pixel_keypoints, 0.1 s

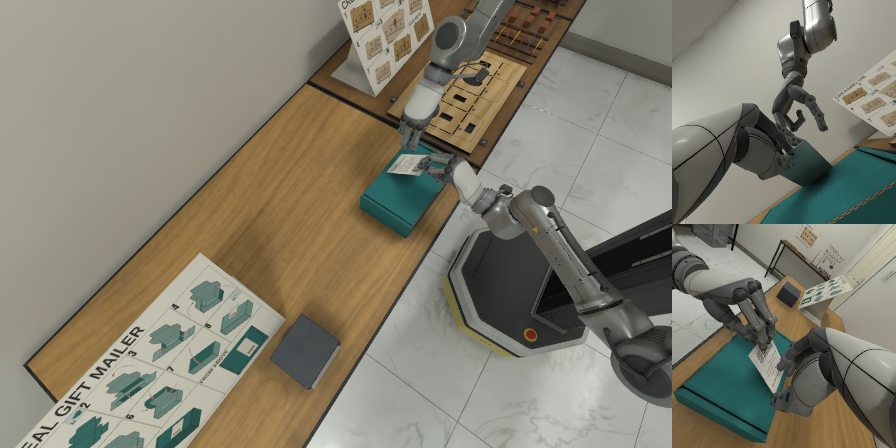R 210 -222 818, 5 40 91, -61 74 -29, 34, tips 14 25 134, 25 76 135, 7 76 135, -11 44 71. L 229 -146 795, -68 -26 69, 39 66 64, 0, tips 18 -45 133, 25 -57 135, 7 -57 134, -11 -46 60. Base. Camera 1548, -4 -41 -91

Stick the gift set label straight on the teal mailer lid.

R581338497577378496567395499t500500500i500499500m500500500r500500500 L636431514592427515589414510t495487495i498507497m499506498r500500500
